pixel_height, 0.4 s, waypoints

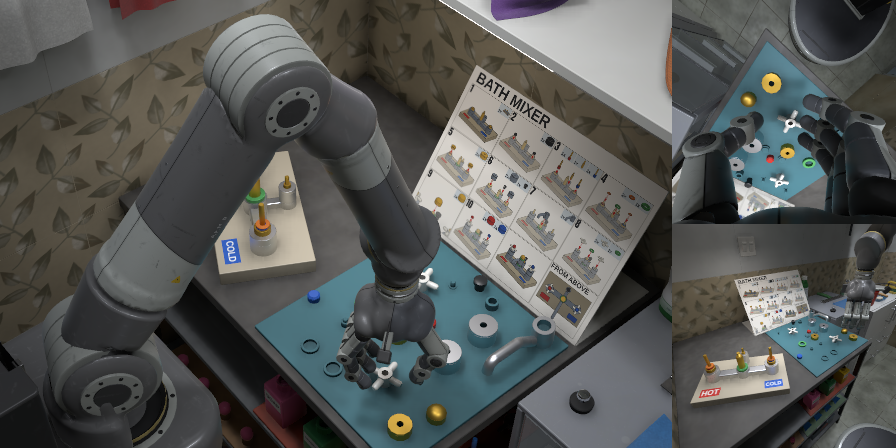R 84 1224 932, 0 100 0, -97 0 25, 49, tips 0 -40 176, 30 33 178, 0 32 178, -30 33 178. Base. Camera 1343, 0 71 71, 100 0 0

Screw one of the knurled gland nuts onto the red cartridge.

R405393106500499500498t500503500i500501500m500502500r500501500 B500500500
